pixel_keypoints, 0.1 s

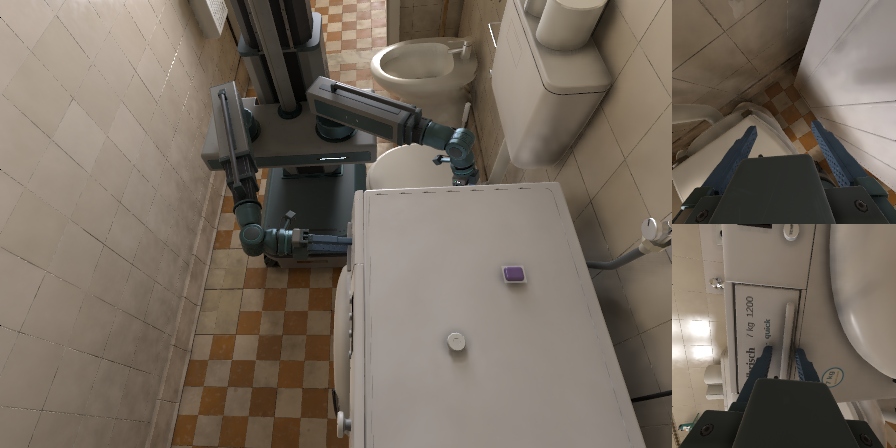R 28 55 979, 100 5 3, -5 50 86, 34. L 420 -78 1225, 33 59 74, -52 76 -38, 80. Camera 1638, -12 -50 -86

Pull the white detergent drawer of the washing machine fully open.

R464527500511528515511533485 L626424500
